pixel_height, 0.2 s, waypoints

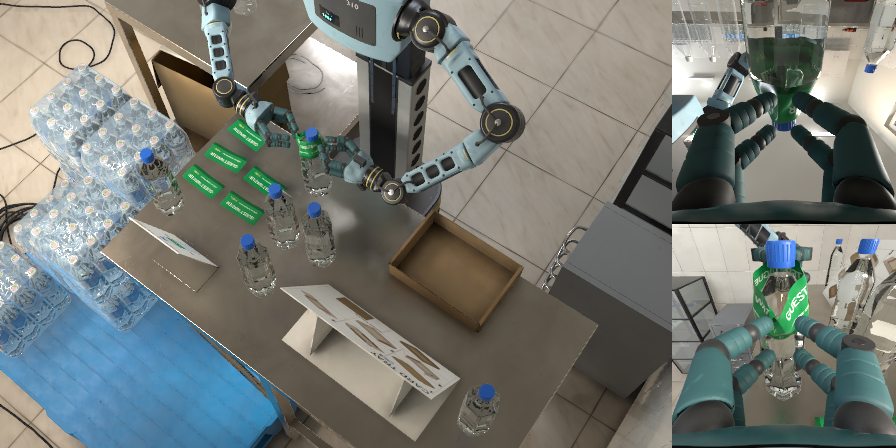R -206 1648 1147, 79 11 -60, -60 0 -80, 18, tips 18 -17 131, 19 17 131, -19 17 131, -19 -17 131. L -105 1607 1074, -80 0 60, -60 0 -80, 12, tips 19 15 131, 19 -14 131, -19 -15 131, -19 15 131. Base. Camera 1840, -4 88 47, 100 5 0

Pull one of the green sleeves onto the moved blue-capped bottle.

R288139163508500510496t500502500i500498500m500498500r500501500 L324146239500500500501t499500500i500499500m500500500r500500500 B500500500
